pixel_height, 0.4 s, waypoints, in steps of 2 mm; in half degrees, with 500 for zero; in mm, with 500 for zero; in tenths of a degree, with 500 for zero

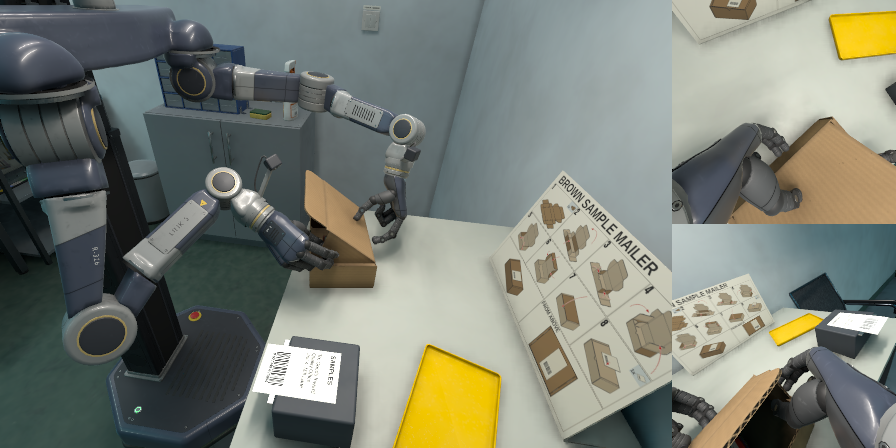R 7 426 523, 74 60 31, 38 0 -92, 18, tips 15 30 125, 24 63 126, 6 63 125, -10 40 66, -21 39 59. L 102 439 639, -73 64 -24, -68 -69 25, 56, tips 15 -12 124, 24 -83 125, 7 -83 126, -10 -40 66, -21 -39 60. Base. Camera 1319, 3 56 83, 100 -6 0

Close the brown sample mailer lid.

R296245455500500500503t500499500i500501500m500501500r500500500l501500501 L367227440500500500500t499500500i500500500m500500500r500500500l500500500 B500500500
